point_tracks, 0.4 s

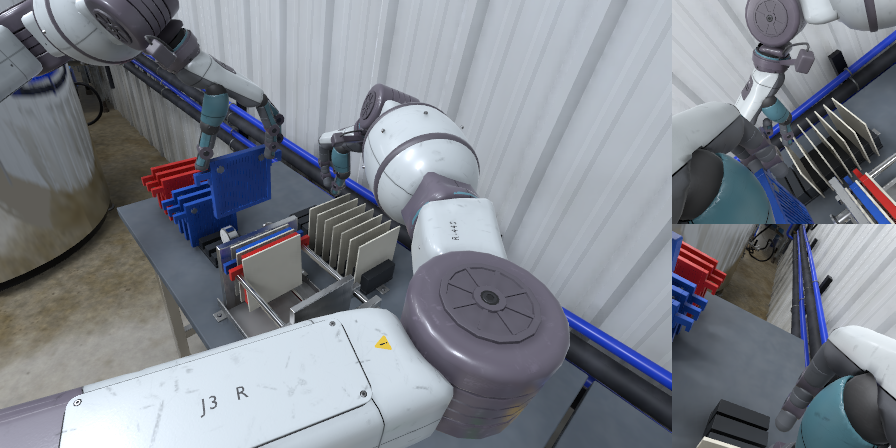R -9 -92 844, -13 75 65, -47 -62 62, 4, tips 21 41 153, 24 75 154, 9 55 92. L -167 -125 642, -8 80 60, -82 28 -49, 107, tips 22 9 153, 29 -109 155, 6 -127 154. Base. Camera 605, 9 -80 -59
0: (338.1, 135.5, 0.766)
1: (333.5, 185.6, 0.836)
2: (328.7, 180.0, 0.851)
3: (0.021, 0.041, 0.153)
4: (0.024, 0.075, 0.154)
5: (0.009, 0.055, 0.092)
10: (233.7, 81.1, 0.571)
11: (203.2, 158.9, 0.611)
12: (272.4, 145.1, 0.674)
13: (0.022, 0.009, 0.153)
14: (0.029, -0.109, 0.155)
15: (0.006, -0.127, 0.154)
base: (0.000, 0.000, 0.000)

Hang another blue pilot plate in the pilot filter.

0: (338.0, 135.8, 0.766)
1: (333.4, 185.8, 0.836)
2: (328.6, 180.2, 0.851)
4: (0.024, 0.076, 0.154)
5: (0.009, 0.055, 0.093)
10: (267.2, 100.1, 0.516)
11: (236.1, 183.0, 0.560)
12: (300.2, 167.5, 0.615)
13: (0.021, -0.002, 0.156)
15: (0.006, -0.116, 0.154)
